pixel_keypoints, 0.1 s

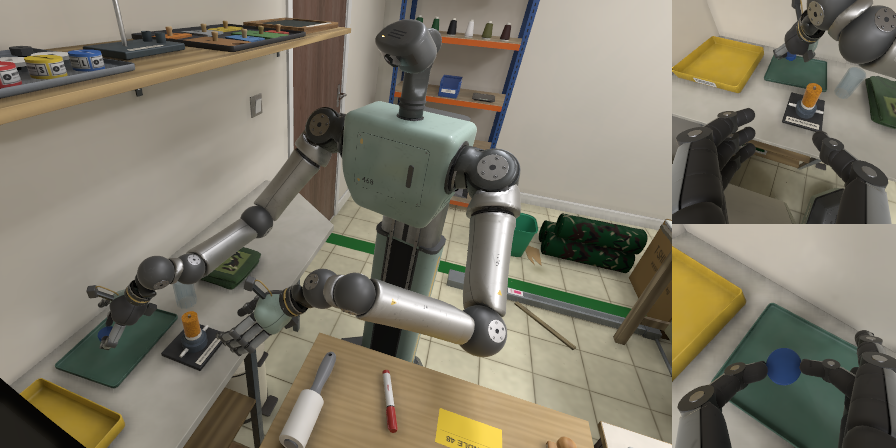R -565 268 916, -67 67 30, -29 -62 73, 32, tips 0 -26 129, 23 84 142, 0 24 131, -23 86 142. L -216 222 814, -82 42 40, 13 -54 83, 66, tips 0 42 145, 23 -41 146, 0 -41 146, -23 -41 146. Base. Camera 827, 6 -84 -54

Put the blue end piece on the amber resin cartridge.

R316595505289655502289637488t500507498i500499500m500490495r500504497 L442623500407628503393675496t500500500i500500500m500500500r500500500 B500500500
